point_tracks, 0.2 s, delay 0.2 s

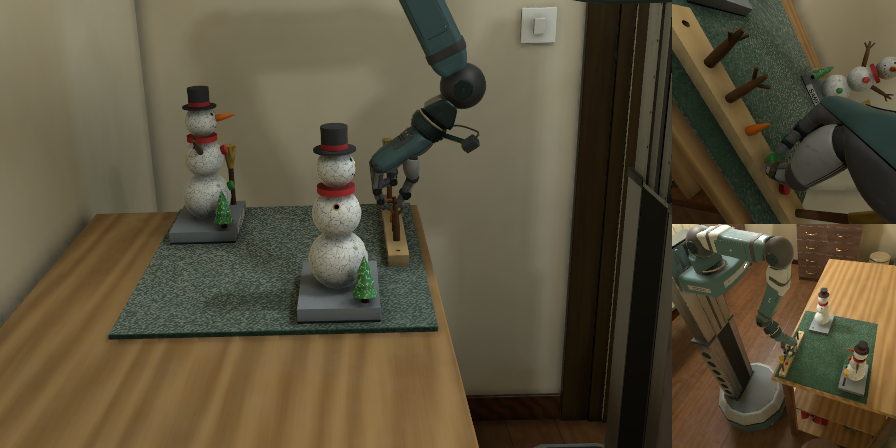R 97 -39 1473, -2 82 57, -98 10 -18, 3, tips 15 33 123, 16 59 125, 6 44 64. Base. Camera 517, -3 -94 -34
0: (394.6, 140.7, 1.405)
1: (396.7, 200.3, 1.475)
2: (383.8, 201.5, 1.471)
3: (0.015, 0.033, 0.123)
4: (0.016, 0.059, 0.125)
5: (0.006, 0.044, 0.064)
base: (0.000, 0.000, 0.000)

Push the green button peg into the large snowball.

0: (398.1, 125.6, 1.384)
1: (397.0, 185.5, 1.457)
2: (386.1, 186.8, 1.452)
3: (0.015, 0.037, 0.122)
4: (0.017, 0.053, 0.124)
